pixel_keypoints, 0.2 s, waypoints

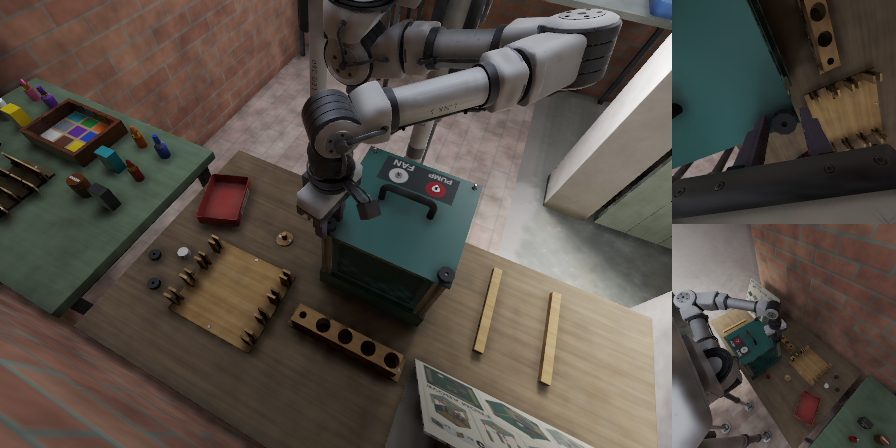R -12 -2 594, -3 54 84, -60 66 -45, 38. Base. Camera 748, 3 -54 -84

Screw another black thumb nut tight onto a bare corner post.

R494432500498484495487510505 B499500500
